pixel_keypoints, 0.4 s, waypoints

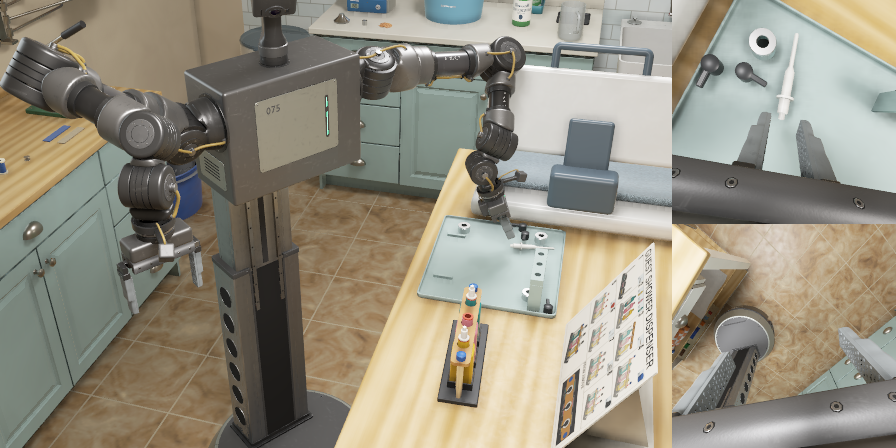R -292 116 1375, 3 85 53, -80 34 -49, 110. L 460 17 2131, 44 77 47, -4 54 -84, 28. Base. Camera 1230, -3 -85 -53

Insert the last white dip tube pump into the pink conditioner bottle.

R320512500 L660477511677536511674522511 B500500500
